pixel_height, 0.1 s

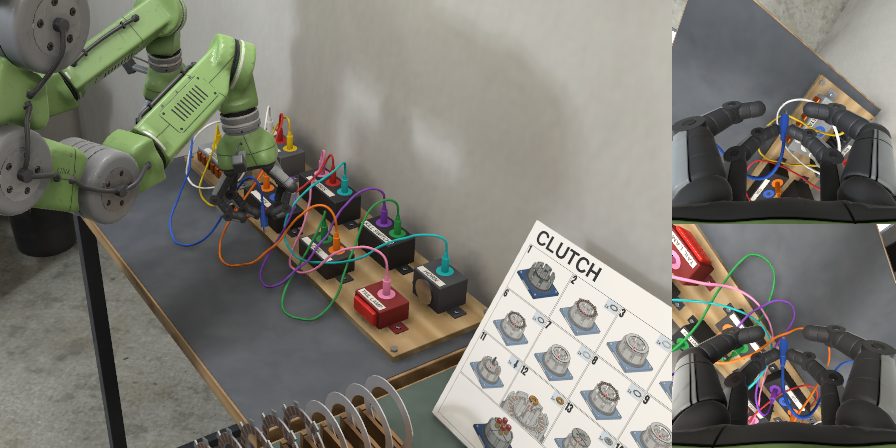R -115 785 1309, 16 98 -11, -99 16 -1, 36, tips 18 -26 131, 18 26 130, -18 9 143, -18 -12 145. L -303 788 1621, -3 98 19, 44 -15 89, 36, tips 18 26 131, 18 -26 130, -18 -11 145, -18 11 144. Base. Camera 904, 0 52 85, 100 -1 0

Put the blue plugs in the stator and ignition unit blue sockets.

R261194122524512502499t500501499i500500501m500484492r500518492 L186125121488488481501t500500500i500500500m500512495r500488494 B500500500
